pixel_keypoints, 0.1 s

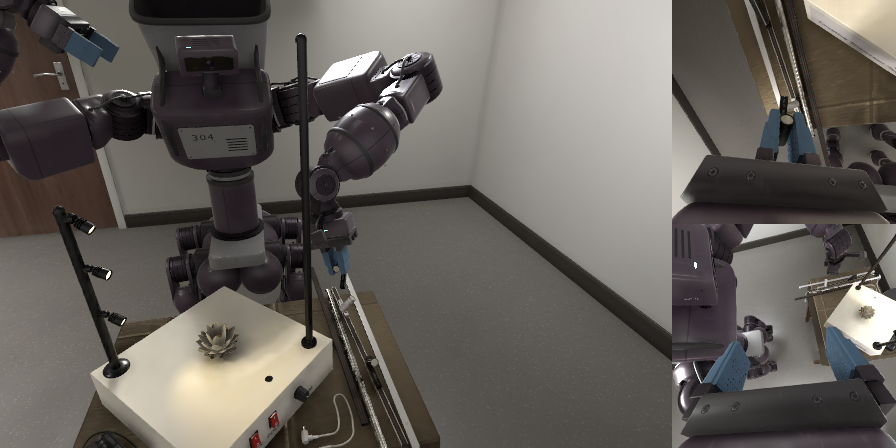R -471 -343 791, 77 50 40, 18 44 -88, 94. L 6 85 805, 24 94 25, -92 14 36, 14. Camera 599, 0 -89 -46

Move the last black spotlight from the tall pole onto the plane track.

R202180500 L498489505502575491516572499
